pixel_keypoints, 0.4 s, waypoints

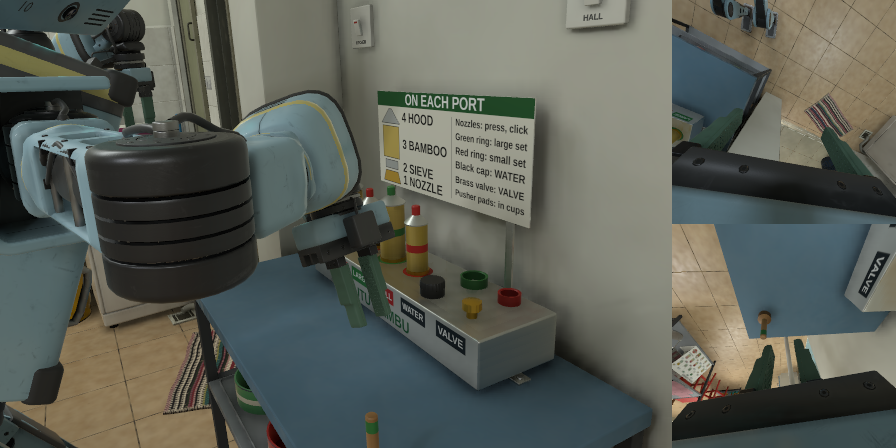R 39 103 621, 30 95 0, 77 -24 59, 28. L -441 -224 1186, 7 95 31, -66 -19 73, 110. Base. Camera 463, -7 -95 -30

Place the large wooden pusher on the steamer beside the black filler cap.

R494569466502734452539714440 L295268500 B500500500
